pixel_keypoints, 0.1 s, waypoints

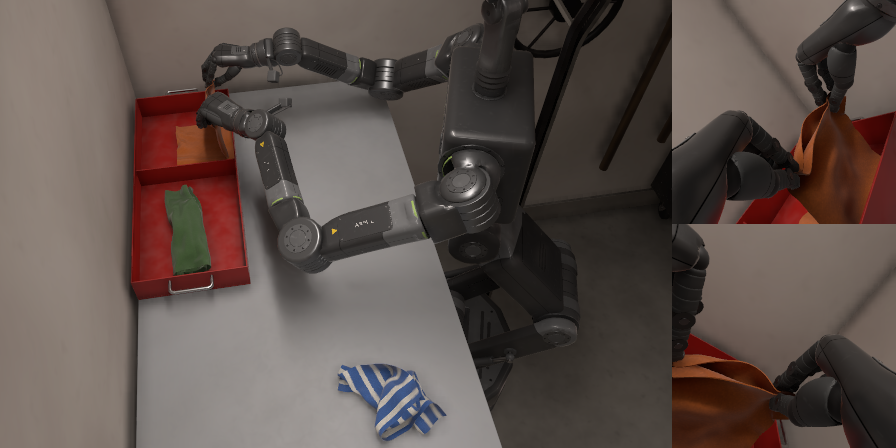R -318 -360 1647, -59 51 63, -81 -35 -47, 0, tips 16 41 125, 23 53 126, 8 52 126, -12 47 122, -28 49 109. L -300 -257 1580, -46 21 86, 63 76 15, 0, tips 16 -39 126, 22 -52 126, 4 -46 125, -13 -47 122, -28 -49 110. Base. Camera 1234, 0 -62 -79

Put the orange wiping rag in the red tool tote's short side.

R384257510366306510356299507t505543474i495473487m496486492r500501500l500501500 L379331509367361509360347508t505452473i496527486m501511494l500500500 B500500500
